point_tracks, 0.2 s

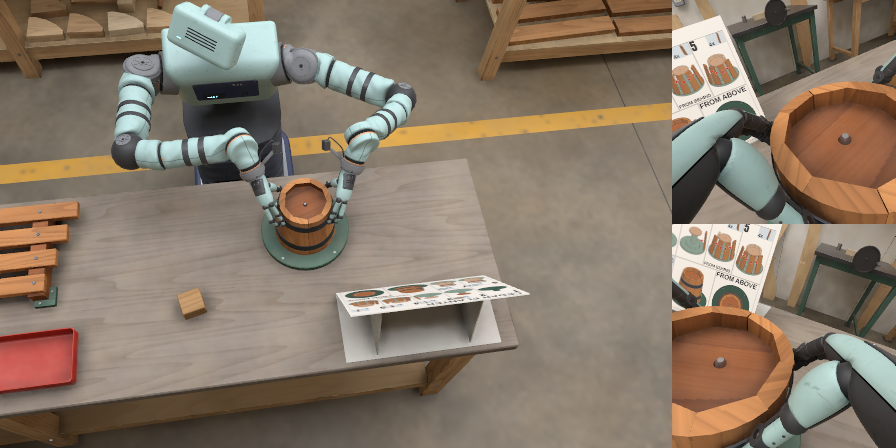R -144 -47 1595, 45 34 82, 4 91 -40, 81, tips 12 -11 103, 18 92 103, 4 89 105. L -22 -55 1606, -52 42 75, -15 -90 40, 81, tips 9 12 102, 18 -93 102, 4 -90 105. Base. Camera 2381, 4 -45 -89
0: (255.0, 187.5, 1.496)
1: (280.4, 188.3, 1.615)
2: (280.6, 222.6, 1.575)
3: (0.012, -0.011, 0.103)
4: (0.018, 0.092, 0.103)
5: (0.004, 0.089, 0.105)
10: (350.9, 181.4, 1.516)
11: (324.0, 185.9, 1.626)
12: (329.3, 219.5, 1.586)
13: (0.009, 0.012, 0.102)
14: (0.018, -0.093, 0.102)
15: (0.004, -0.090, 0.105)
base: (0.000, 0.000, 0.000)

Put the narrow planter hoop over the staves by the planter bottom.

0: (258.3, 189.2, 1.505)
1: (283.3, 190.6, 1.623)
2: (283.5, 222.6, 1.586)
3: (0.030, 0.008, 0.106)
4: (0.022, 0.082, 0.106)
10: (347.0, 183.5, 1.523)
11: (320.4, 187.8, 1.631)
12: (324.9, 219.9, 1.593)
13: (0.027, 0.007, 0.103)
14: (0.023, -0.073, 0.107)
15: (0.004, -0.089, 0.105)
